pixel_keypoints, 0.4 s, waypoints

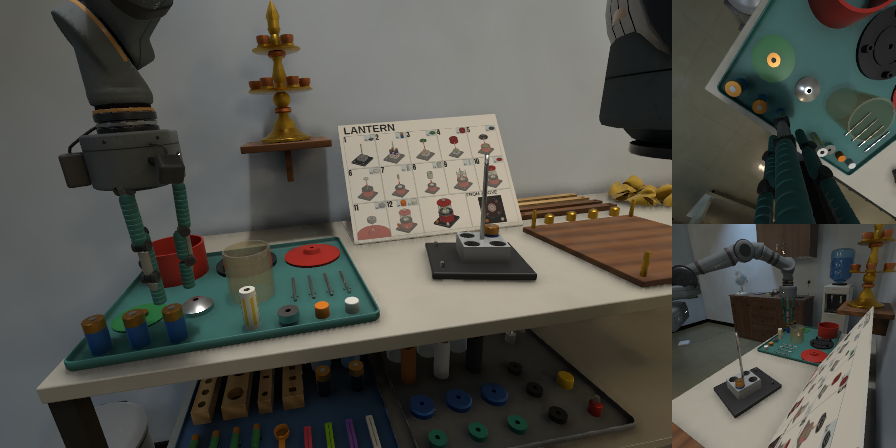R -227 80 454, 7 95 30, -3 -30 95, 36. Base. Camera 286, -7 -95 -30

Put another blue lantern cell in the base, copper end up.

R314492519326634519343602517 B500500500
